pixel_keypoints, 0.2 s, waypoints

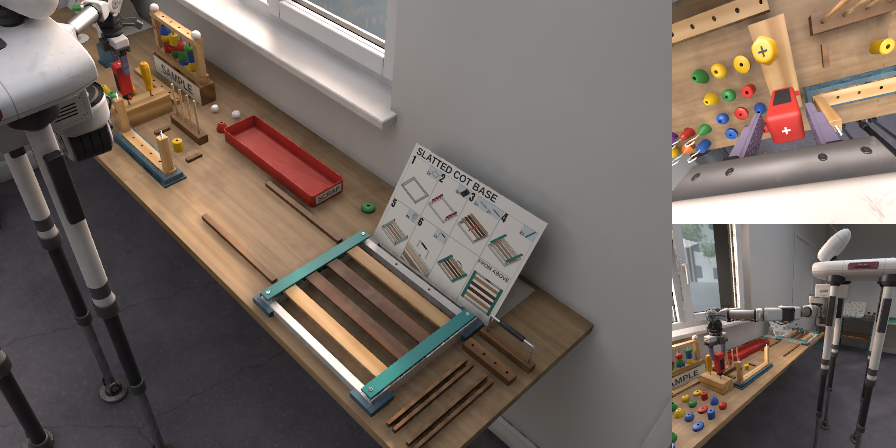R -699 -510 2165, 0 72 69, 64 53 -56, 58. Base. Camera 1310, 0 -73 -68

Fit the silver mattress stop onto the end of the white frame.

R275200489279245489290259489 B500500500
